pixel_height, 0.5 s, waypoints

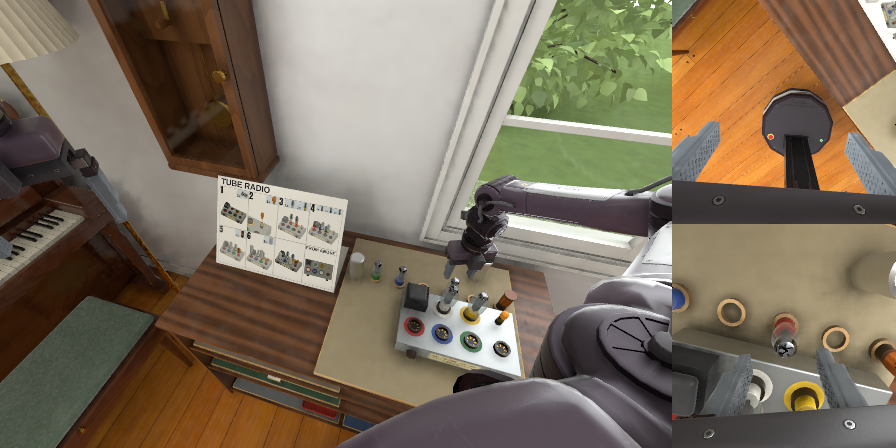R 343 667 452, 0 100 -1, 100 0 7, 56. L -332 251 236, 0 100 0, 88 0 48, 110. Base. Head -29 46. Camera 800, 0 72 69, 100 0 0

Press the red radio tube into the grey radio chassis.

R457274126501500500500 L060227549 B500500500 E501500
